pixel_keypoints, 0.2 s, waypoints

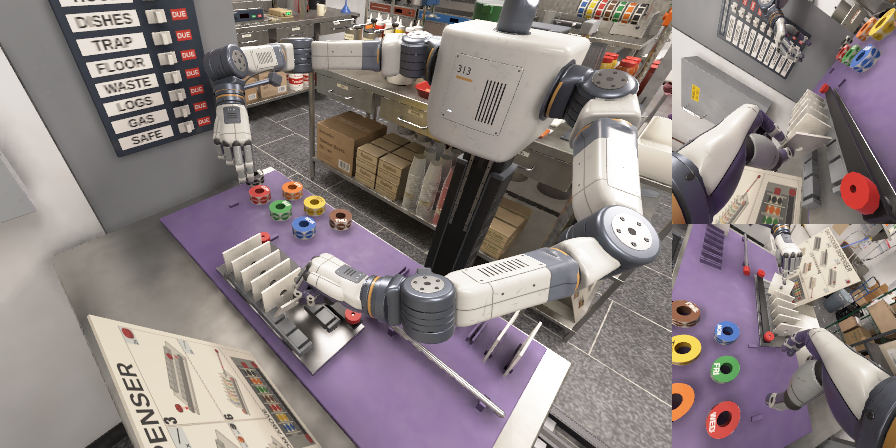R -209 -131 763, -4 76 65, 21 64 -74, 72, tips 15 3 124, 23 90 125, 7 90 126, -10 40 66, -21 39 60. L -58 123 564, -66 52 54, 57 82 -10, 0, tips 15 -38 125, 18 -52 126, 7 -45 63, -10 -43 56, -22 -42 51. Base. Camera 568, 4 -76 -65

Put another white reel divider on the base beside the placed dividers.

R402340500410401497410430504t500500500i500500500m500500500r500500499l500500500 L515561503470614503463600501t502489496i500510497m500500500r500500500l501501501 B500500500
